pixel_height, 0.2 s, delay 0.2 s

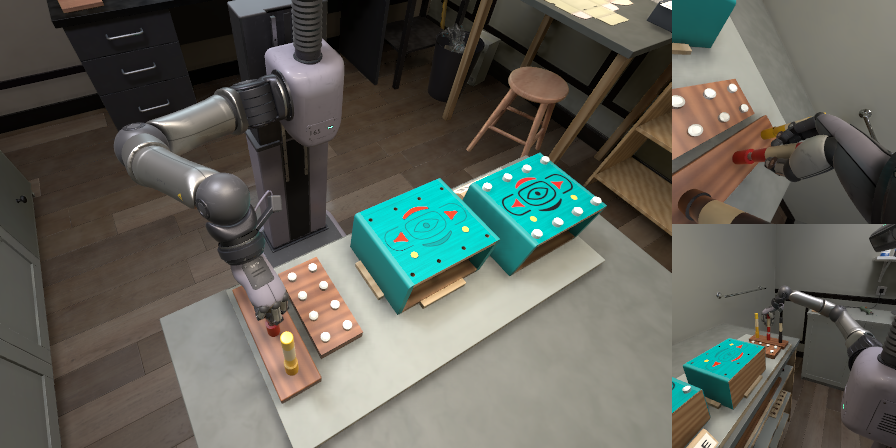R -84 562 247, -12 99 -5, 63 3 -77, 11, tips 13 25 105, 20 49 105, 6 49 105, -9 37 47. Base. Camera 708, 4 80 60, 100 -4 0

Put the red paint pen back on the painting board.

R269311132500500500489t501508498i498495498m499497498 B500500500
